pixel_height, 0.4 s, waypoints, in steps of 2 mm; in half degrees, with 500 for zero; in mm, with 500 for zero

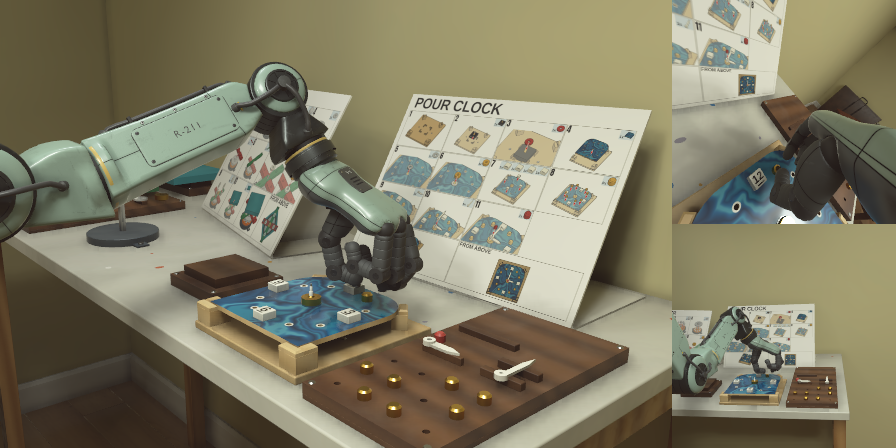R 40 293 831, -2 100 1, 91 2 -42, 7, tips 22 37 129, 24 75 131, 8 53 89, -13 49 79. Camera 1164, 0 24 97, 100 0 0

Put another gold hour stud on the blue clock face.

R367341431499500499499t500500500i500500500m499500501r500500500
